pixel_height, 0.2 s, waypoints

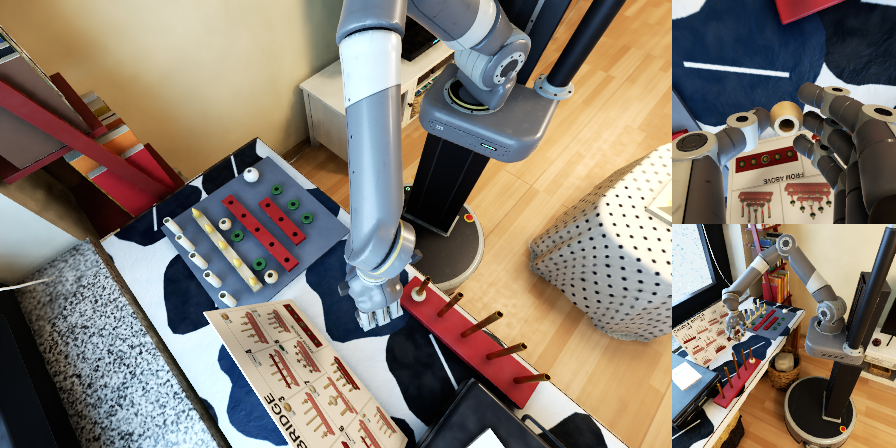R 44 676 196, 0 100 0, 38 0 -92, 31, tips 0 -26 176, 30 22 177, 0 28 179, -30 22 177. Base. Camera 831, -4 87 50, 100 4 0

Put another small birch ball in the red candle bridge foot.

R438334208500433500486t500504498i500499500m500492498r500499500 B500500500
